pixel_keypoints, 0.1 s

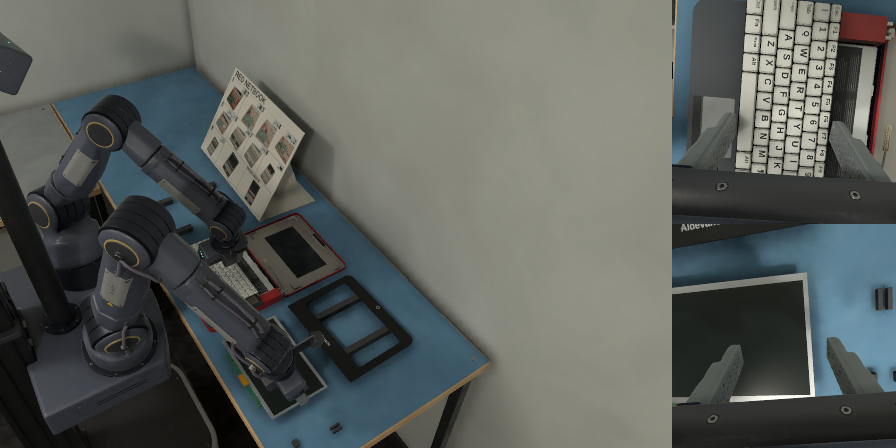R -93 340 1222, 13 52 84, 56 66 -50, 76. L -296 104 1468, -24 50 83, 82 -36 45, 85. Base. Camera 1160, 5 -73 -68

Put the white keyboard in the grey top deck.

R443710500 L389534503402556501368578504 B500500500
